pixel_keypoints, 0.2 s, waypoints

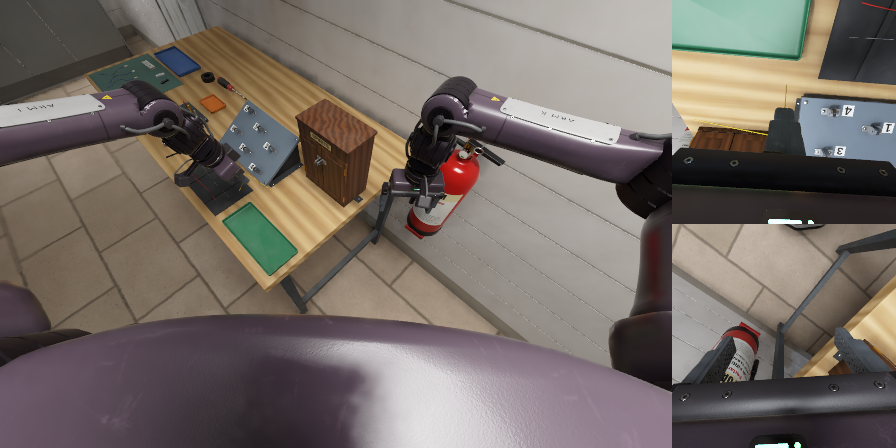R 182 -44 633, 0 50 87, -100 -5 3, 110. L -263 -127 684, 23 27 93, -70 -62 35, 0. Base. Camera 665, 0 -50 -87

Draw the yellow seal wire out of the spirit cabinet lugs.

R581428500592475501543471500 L378409493400443493405452488 B500500500
